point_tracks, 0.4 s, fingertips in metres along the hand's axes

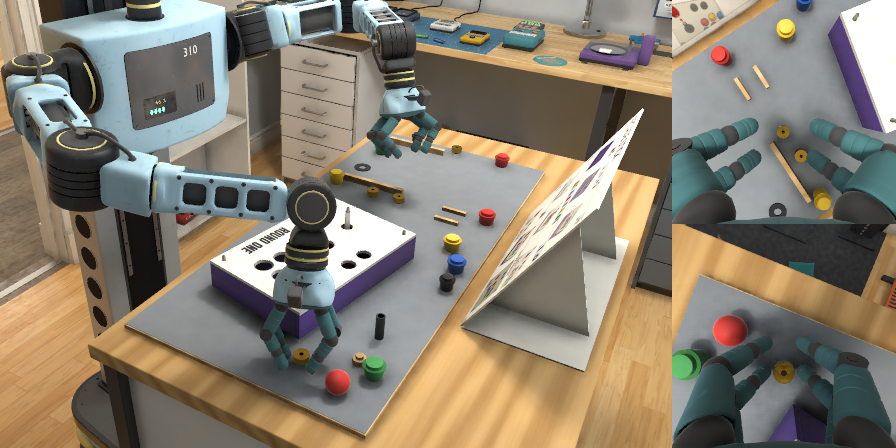R -52 188 938, -8 98 19, -99 -10 9, 23, tips 19 -19 131, 19 20 131, -19 23 131, -19 -23 131. L 140 -134 1309, 12 97 22, -89 20 -41, 46, tips 18 31 115, 19 -31 115, -19 -31 115, -19 31 115. Base. Camera 679, 3 -86 -52
0: (304.4, 274.1, 0.915)
1: (313.6, 357.8, 0.936)
2: (283.4, 354.3, 0.939)
3 thumb: (0.019, -0.019, 0.131)
4 index: (0.019, 0.020, 0.131)
5 middle: (-0.019, 0.023, 0.131)
6 ring: (-0.019, -0.023, 0.131)
10: (399.9, 93.7, 1.282)
11: (391.6, 158.0, 1.296)
12: (420.0, 152.5, 1.323)
13 thumb: (0.018, 0.031, 0.115)
14 index: (0.019, -0.031, 0.115)
15 middle: (-0.019, -0.031, 0.115)
16 ring: (-0.019, 0.031, 0.115)
base: (0.000, 0.000, 0.000)

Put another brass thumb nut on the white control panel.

0: (304.2, 274.1, 0.915)
1: (308.9, 357.2, 0.937)
2: (287.9, 354.8, 0.939)
3 thumb: (0.019, -0.011, 0.129)
4 index: (0.019, 0.008, 0.128)
5 middle: (-0.019, 0.010, 0.128)
6 ring: (-0.019, -0.009, 0.128)
10: (399.9, 93.7, 1.282)
11: (391.7, 158.0, 1.296)
12: (419.9, 152.5, 1.322)
13 thumb: (0.018, 0.032, 0.115)
